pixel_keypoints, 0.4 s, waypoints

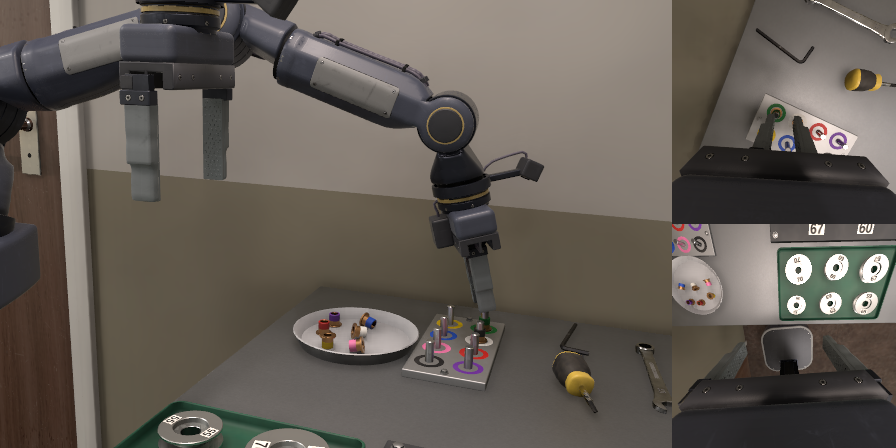R -130 -42 575, -3 98 22, -27 20 -94, 110. L 184 91 840, 23 95 21, 0 22 -98, 26. Camera 327, 3 -97 -22

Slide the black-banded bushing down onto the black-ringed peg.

R345209499381412499307444499 L623482468646632469638613470
